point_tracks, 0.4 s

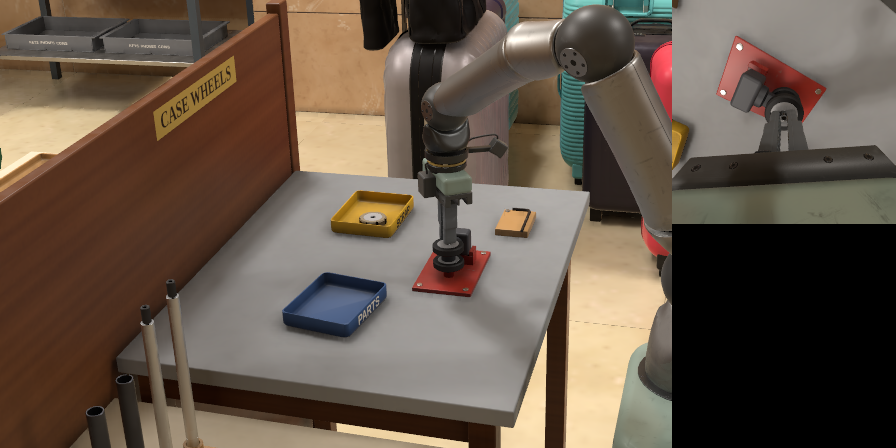R 186 17 1860, 6 91 41, 25 39 -89, 8. Base. Camera 885, -6 -91 -42
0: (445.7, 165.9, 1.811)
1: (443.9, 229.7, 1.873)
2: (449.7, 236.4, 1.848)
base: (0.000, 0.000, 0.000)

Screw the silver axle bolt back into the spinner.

0: (446.0, 165.9, 1.810)
1: (450.3, 230.7, 1.868)
2: (444.4, 235.3, 1.853)
